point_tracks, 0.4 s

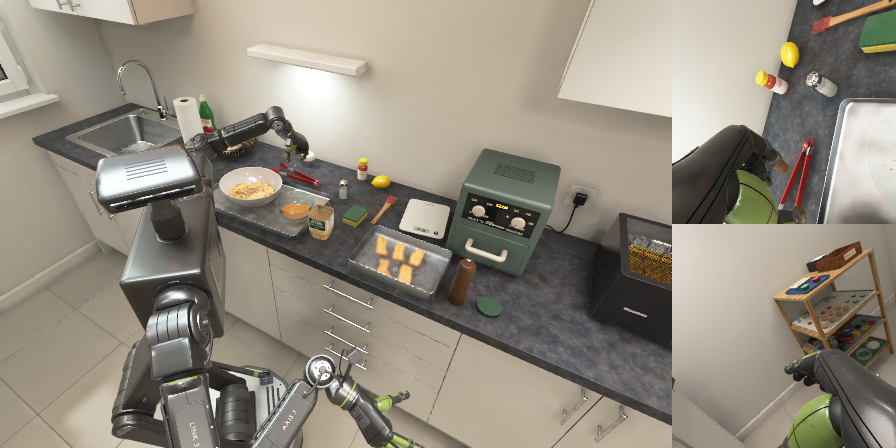R 162 416 758, 89 24 39, 16 63 -76, 96, tips 15 -12 123, 21 106 124, 4 106 126, -13 107 121, -27 101 104. L -163 -263 1467, -26 59 76, -89 16 -43, 24, tips 15 -19 125, 15 -74 125, 7 -44 74, -10 -40 66, -21 -39 59. Base. Camera 911, 1 -77 -63
0: (363.5, 420.5, 0.711)
1: (404.1, 394.8, 0.802)
2: (422.4, 453.0, 0.714)
3: (0.015, -0.012, 0.123)
4: (0.021, 0.106, 0.124)
5: (0.004, 0.106, 0.126)
6: (-0.013, 0.107, 0.121)
7: (-0.027, 0.101, 0.104)
10: (300.1, 135.0, 1.375)
11: (289.4, 158.5, 1.457)
12: (299.7, 157.6, 1.476)
13: (0.015, -0.019, 0.125)
14: (0.015, -0.074, 0.125)
15: (0.007, -0.044, 0.074)
16: (-0.010, -0.040, 0.066)
17: (-0.021, -0.039, 0.059)
base: (0.000, 0.000, 0.000)

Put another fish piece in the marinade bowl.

0: (363.4, 420.2, 0.711)
1: (404.0, 394.5, 0.802)
2: (422.2, 452.7, 0.714)
3: (0.015, -0.013, 0.123)
5: (0.004, 0.106, 0.125)
6: (-0.013, 0.106, 0.122)
7: (-0.028, 0.104, 0.102)
10: (287.0, 123.2, 1.438)
11: (276.5, 146.7, 1.515)
12: (286.0, 145.6, 1.538)
13: (0.015, -0.020, 0.124)
17: (-0.021, -0.039, 0.060)
